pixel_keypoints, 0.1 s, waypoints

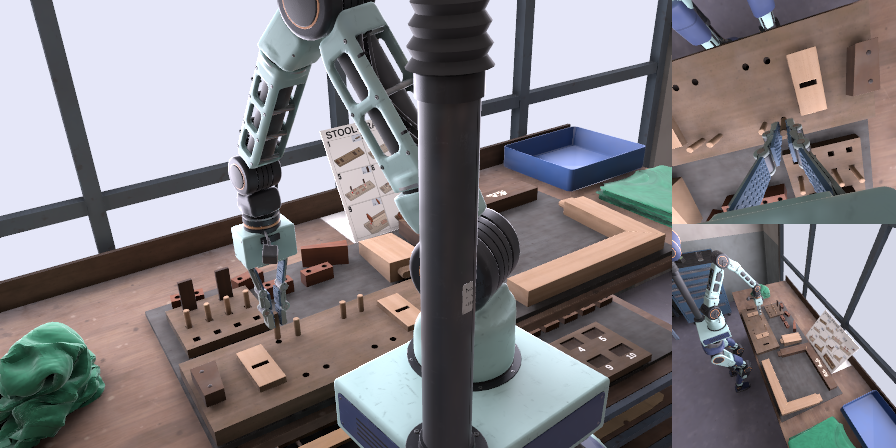R -112 166 1130, 7 90 43, -87 27 -41, 11. Base. Camera 731, -7 -90 -43

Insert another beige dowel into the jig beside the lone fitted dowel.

R429550502442632501433637505 B500500500
